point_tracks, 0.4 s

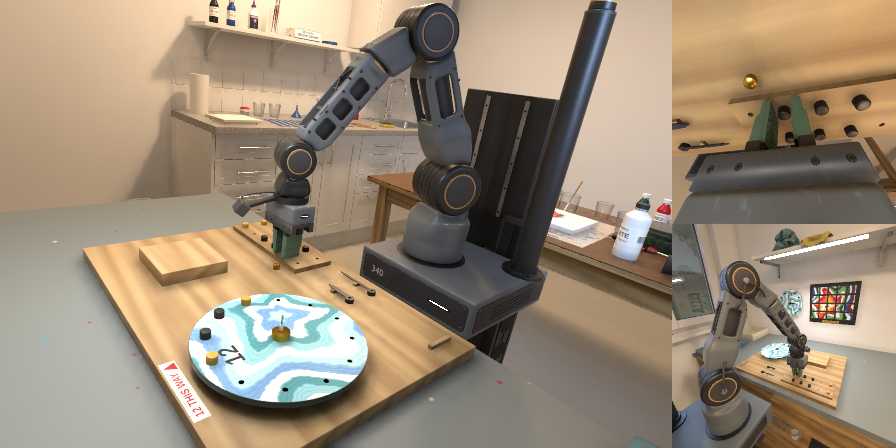R -101 50 864, -13 93 34, -65 -33 69, 20. Base. Camera 393, 12 -93 -33
0: (290.6, 191.2, 0.824)
1: (290.9, 251.4, 0.851)
2: (279.8, 244.1, 0.878)
base: (0.000, 0.000, 0.000)

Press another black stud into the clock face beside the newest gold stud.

0: (291.1, 187.7, 0.820)
1: (288.5, 246.5, 0.854)
2: (282.9, 242.8, 0.867)
